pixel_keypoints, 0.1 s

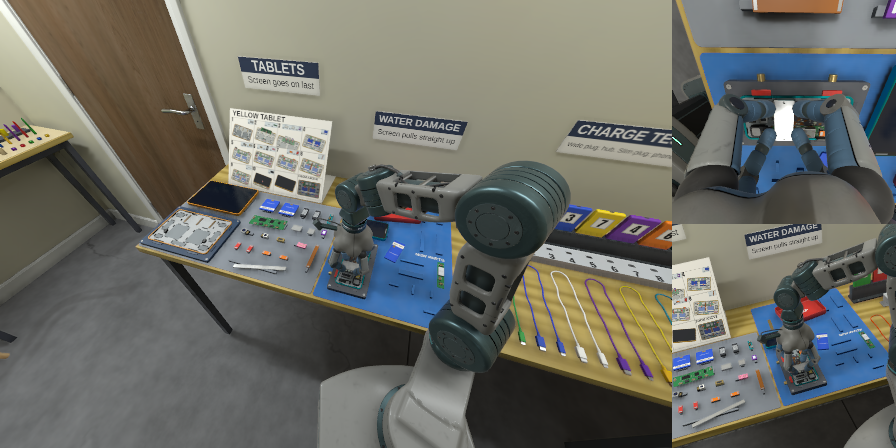R 45 115 717, 0 70 71, 88 -34 33, 38, tips 0 -29 158, 29 0 158, 0 28 157, -29 0 157. Base. Camera 633, 0 -70 -72

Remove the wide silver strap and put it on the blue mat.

R516517502505564500524551504i500500500m500500500r501500502 B500500500
